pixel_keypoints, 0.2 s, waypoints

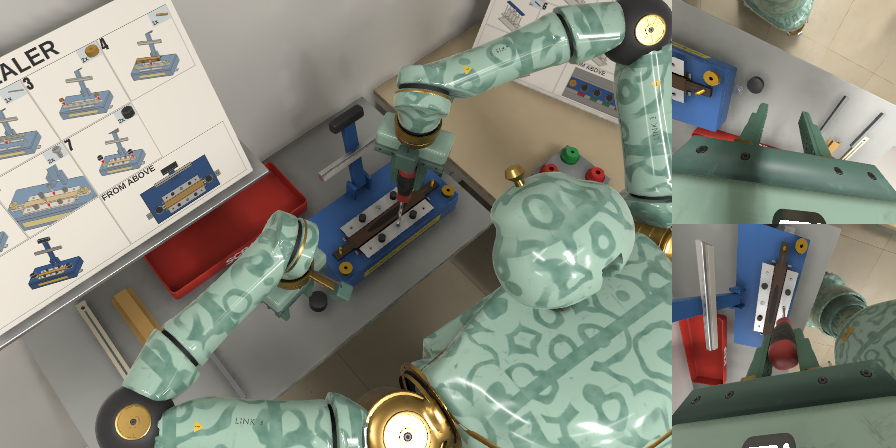R 119 -77 1033, -1 50 87, 92 34 -19, 29. L -68 128 1021, -1 49 87, -64 67 -38, 44. Base. Camera 1096, 1 -49 -87

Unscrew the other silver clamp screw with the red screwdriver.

R577363502563431497575430507 L454568499 B500500500
